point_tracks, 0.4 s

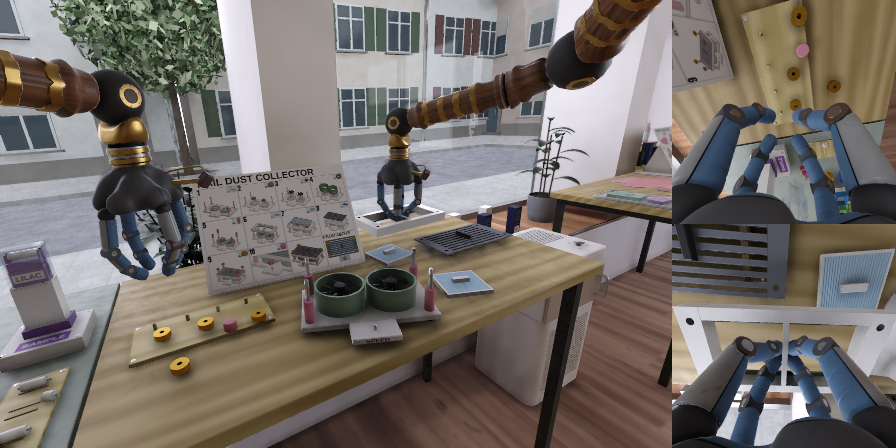R 200 -27 1009, 6 94 32, -96 -3 26, 9, tips 0 -13 178, 15 2 178, 2 15 177, -13 -2 177. L -326 72 582, 6 95 31, 86 10 -50, 40, tips 0 30 179, 30 0 179, 0 -30 179, -30 0 179. Base. Camera 378, -6 -95 -31
0: (398.2, 177.0, 0.970)
1: (402.8, 214.6, 1.005)
2: (393.5, 214.5, 1.013)
3: (0.000, -0.013, 0.178)
4: (0.015, 0.002, 0.178)
5: (0.002, 0.015, 0.177)
6: (-0.013, -0.002, 0.177)
10: (140.2, 198.7, 0.545)
11: (166.5, 265.3, 0.568)
12: (147.4, 259.9, 0.597)
13: (0.000, 0.030, 0.179)
14: (0.030, 0.000, 0.179)
15: (0.000, -0.030, 0.179)
16: (-0.030, 0.000, 0.179)
base: (0.000, 0.000, 0.000)

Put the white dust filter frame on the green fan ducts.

0: (419.5, 172.1, 0.880)
1: (421.9, 213.9, 0.914)
2: (414.8, 213.5, 0.921)
3: (0.000, -0.003, 0.172)
4: (-0.001, -0.005, 0.168)
5: (-0.001, 0.002, 0.169)
6: (0.000, 0.003, 0.169)
10: (140.2, 198.7, 0.545)
11: (166.5, 265.3, 0.568)
12: (147.3, 259.8, 0.597)
